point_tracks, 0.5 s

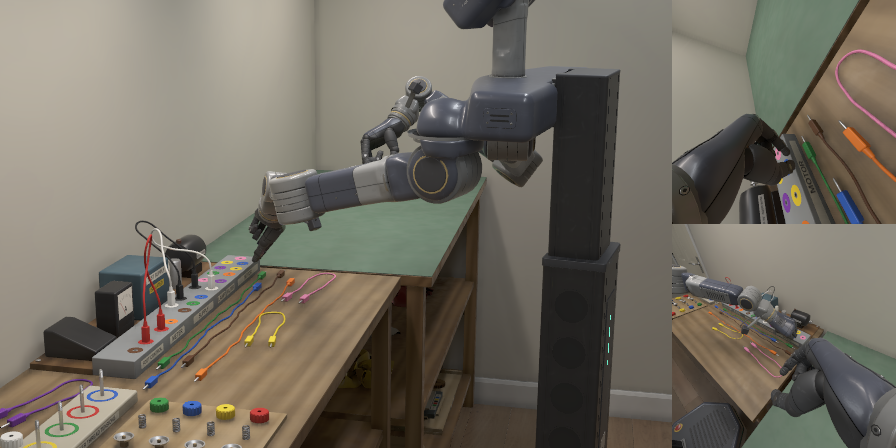R 104 -129 2386, 6 93 -36, -99 3 -10, 14, tips 15 26 124, 15 66 125, 7 44 74, -10 40 66, -21 39 59. L -179 72 2342, -48 82 32, -24 23 -94, 0, tips 15 -35 125, 16 -58 126, 6 -43 74, -10 -40 66, -21 -39 60. Base. Camera 681, 0 -97 -24
0: (375.5, 122.6, 2.430)
1: (386.5, 168.0, 2.388)
2: (372.3, 168.3, 2.384)
3: (0.015, 0.026, 0.124)
4: (0.015, 0.066, 0.125)
5: (0.007, 0.044, 0.074)
6: (-0.010, 0.040, 0.066)
7: (-0.021, 0.039, 0.059)
10: (281.4, 211.8, 2.304)
11: (256.0, 255.5, 2.333)
12: (258.7, 253.2, 2.352)
13: (0.015, -0.035, 0.125)
14: (0.016, -0.058, 0.126)
15: (0.006, -0.043, 0.074)
16: (-0.010, -0.040, 0.066)
17: (-0.021, -0.039, 0.060)
base: (0.000, 0.000, 0.000)

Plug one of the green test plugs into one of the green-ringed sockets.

4: (0.015, 0.067, 0.126)
5: (0.006, 0.044, 0.074)
10: (280.3, 220.7, 2.311)
11: (255.0, 264.3, 2.340)
12: (257.8, 261.9, 2.360)
